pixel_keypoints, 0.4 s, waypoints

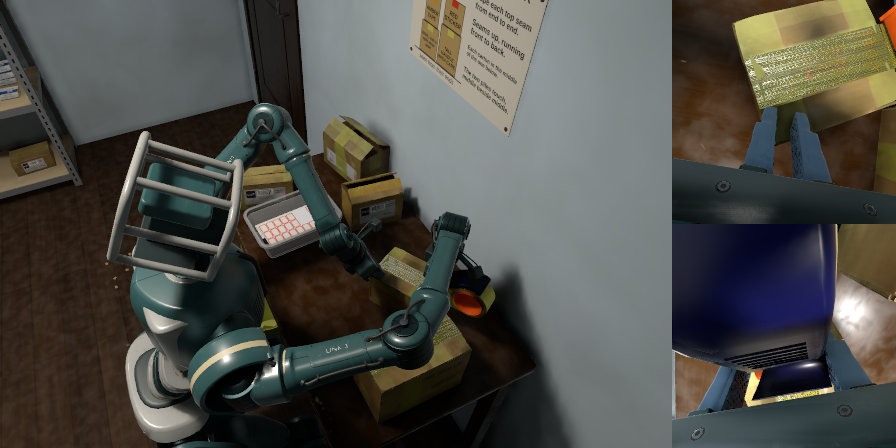R 253 148 1237, -1 67 74, -59 59 -55, 58. L 108 119 1283, 51 40 76, 41 66 -63, 14. Base. Camera 1895, -2 -68 -73

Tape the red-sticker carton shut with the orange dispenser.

R597536516607575499594602503 L518544503544575503538561503 B501500500
